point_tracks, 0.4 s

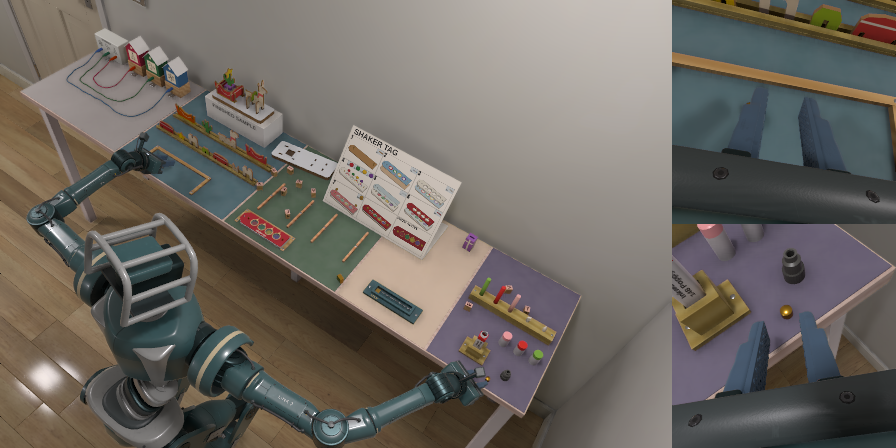R 405 439 1573, 67 9 73, 48 70 -53, 27. L -611 -230 2019, 44 -11 89, 80 50 -33, 27. Base. Camera 1518, 8 -63 -77
0: (456.2, 383.0, 1.485)
1: (473.1, 371.1, 1.585)
2: (483.2, 385.1, 1.560)
10: (142.2, 159.9, 1.912)
11: (171.5, 162.6, 2.011)
12: (162.3, 156.6, 2.027)
base: (0.000, 0.000, 0.000)

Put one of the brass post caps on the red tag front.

0: (456.2, 383.0, 1.485)
1: (473.1, 371.1, 1.585)
2: (483.2, 385.1, 1.561)
10: (141.4, 161.5, 1.937)
11: (169.2, 162.3, 2.040)
12: (159.4, 156.9, 2.053)
